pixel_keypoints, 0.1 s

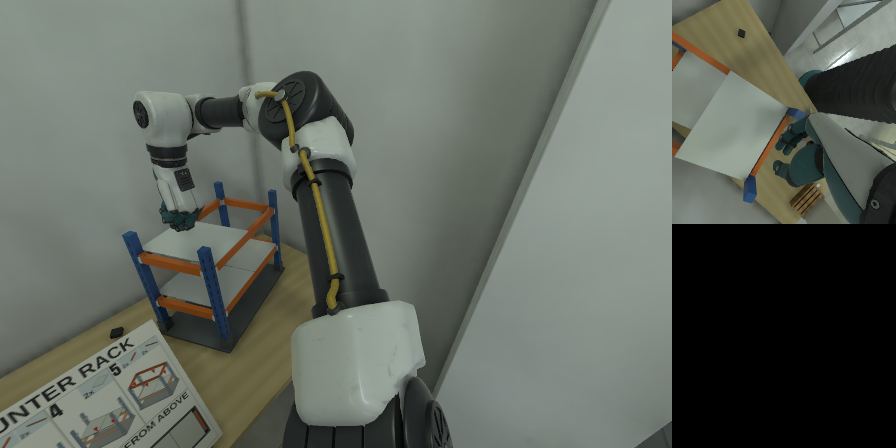R -360 -14 597, -66 56 50, 68 73 8, 14, tips 14 32 124, 23 61 125, 6 62 125, -10 40 66, -22 39 59. Base. Head -76 29. Camera 707, 5 -86 -51

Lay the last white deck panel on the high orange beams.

R357438496330480497341497497t500500500i500500500m500500499r500500500l500500500 B535538558 E500500
